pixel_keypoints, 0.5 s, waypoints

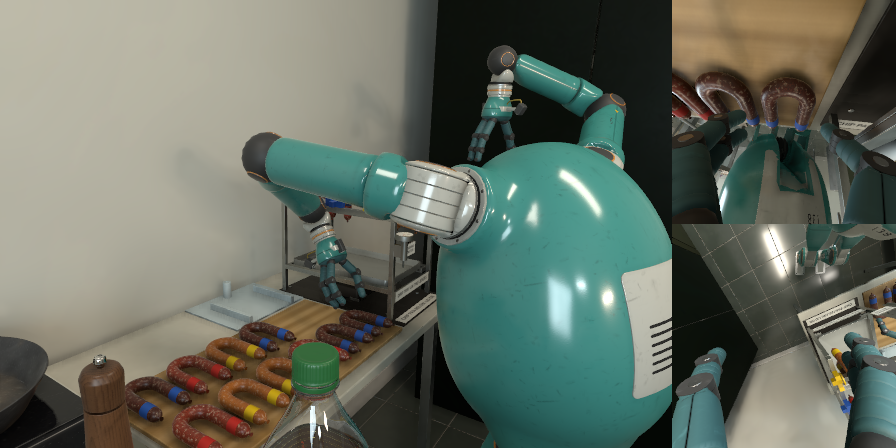R 415 -184 1235, -2 97 23, -83 11 -54, 126, tips 0 -75 146, 12 74 147, -12 74 147. L 33 172 1119, 40 89 -19, 59 -9 80, 82, tips 0 50 145, 12 -49 146, -12 -49 146. Base. Camera 504, 1 -97 -23

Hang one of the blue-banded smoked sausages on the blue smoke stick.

R660325500i500500500m500500500 L497567506526628504504643510t500501500i500500500m500500500
